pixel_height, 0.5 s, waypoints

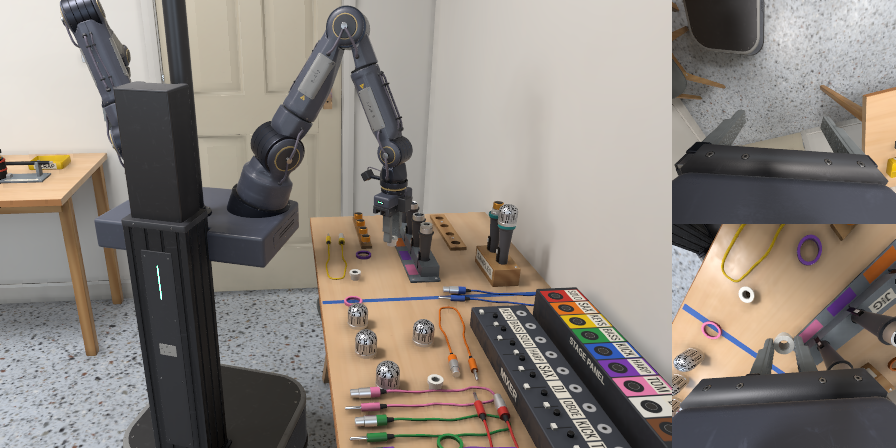R 145 614 1401, 0 100 0, 62 0 79, 29. L -681 447 1892, 0 100 0, -96 0 26, 110. Base. Camera 734, 0 38 92, 100 0 0

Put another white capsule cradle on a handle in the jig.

R410187187500499500488 L125126287500500500500 B500500500
